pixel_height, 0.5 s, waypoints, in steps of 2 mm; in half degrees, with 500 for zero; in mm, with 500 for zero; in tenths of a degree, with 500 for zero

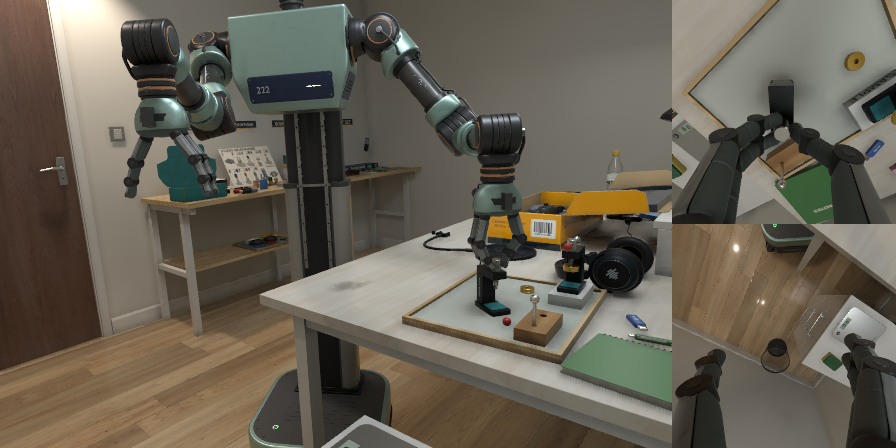R -287 71 769, 0 100 0, 98 0 -18, 126, tips 0 -75 146, 12 74 147, -12 74 147. L 289 246 823, 1 100 0, 99 -1 14, 6, tips 0 13 144, 12 -10 146, -12 -11 146. Base. Camera 1108, -1 19 98, 100 6 0

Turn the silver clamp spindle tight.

R169187519 L496262429500531500494t500487495i500509497m500509497 B500500500
